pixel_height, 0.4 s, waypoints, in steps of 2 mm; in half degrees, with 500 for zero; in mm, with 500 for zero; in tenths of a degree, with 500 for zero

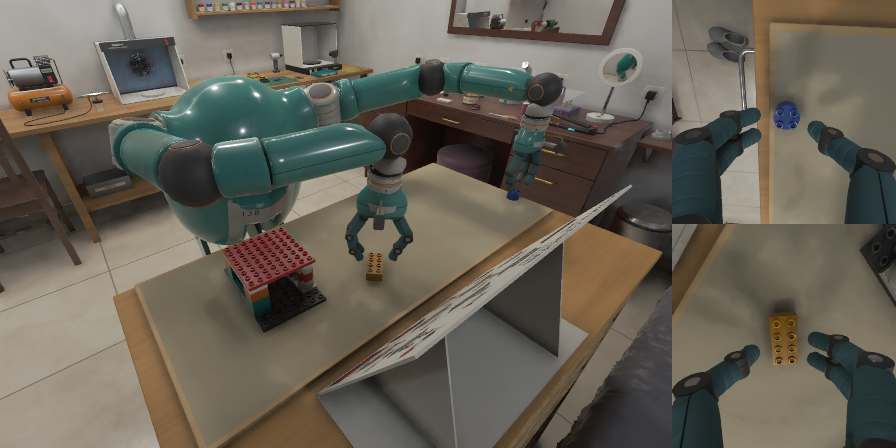R 71 426 532, -4 100 0, -99 -4 13, 48, tips 0 -33 145, 12 32 146, -12 31 147. L 475 426 820, 3 100 1, -79 3 -61, 47, tips 0 33 145, 12 -31 147, -12 -31 146. Base. Camera 1334, -1 56 83, 100 2 0

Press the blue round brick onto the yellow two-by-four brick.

R374260442500500500484t500509500i500491500m500491500 L517181454500500500501t500500500i500500500m500500500 B500500500
